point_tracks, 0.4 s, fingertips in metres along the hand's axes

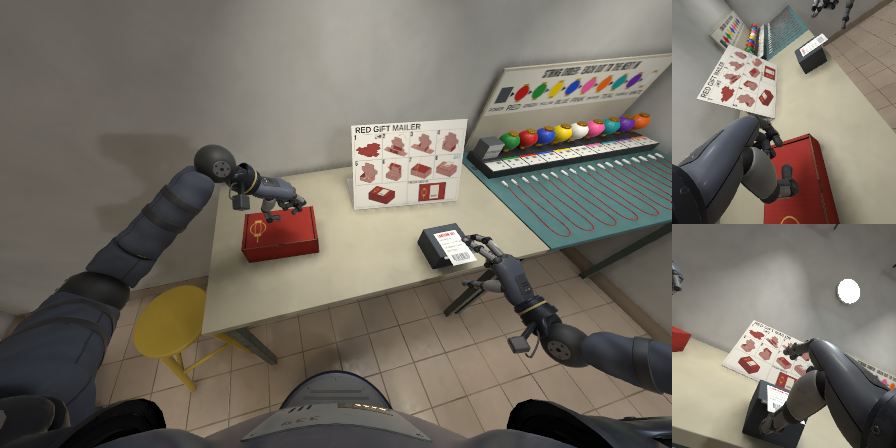R 335 96 571, -39 -16 91, -7 -98 -20, 96, tips 15 -12 123, 24 106 124, 6 106 125, -10 40 66, -21 39 59. L -134 -18 609, 0 64 77, -89 35 -29, 17, tips 17 -24 106, 17 -69 108, 6 -43 74, -10 -40 66, -21 -39 60. Base. Head 0 50. Camera 1417, 0 -64 -77
0: (520.2, 278.6, 0.462)
1: (465.5, 281.8, 0.582)
2: (467.7, 238.8, 0.560)
3 thumb: (0.015, -0.012, 0.123)
4 index: (0.024, 0.106, 0.124)
5 middle: (0.006, 0.106, 0.125)
6 ring: (-0.010, 0.040, 0.066)
7 little: (-0.021, 0.039, 0.059)
10: (276.6, 181.7, 0.517)
11: (279.0, 218.7, 0.604)
12: (292.1, 214.0, 0.614)
13 thumb: (0.017, -0.024, 0.106)
14 index: (0.017, -0.069, 0.108)
15 middle: (0.006, -0.043, 0.074)
16 ring: (-0.010, -0.040, 0.066)
17 little: (-0.021, -0.039, 0.060)
base: (0.000, 0.000, 0.000)
head: (0.002, 0.874)

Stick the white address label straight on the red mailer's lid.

0: (541.2, 298.8, 0.445)
1: (484.8, 290.7, 0.573)
2: (492.4, 248.9, 0.540)
5 middle: (0.006, 0.107, 0.125)
10: (276.6, 181.8, 0.517)
11: (279.0, 218.7, 0.604)
12: (292.0, 214.0, 0.615)
14 index: (0.016, -0.069, 0.108)
15 middle: (0.006, -0.043, 0.075)
16 ring: (-0.010, -0.040, 0.067)
head: (0.003, 0.872)
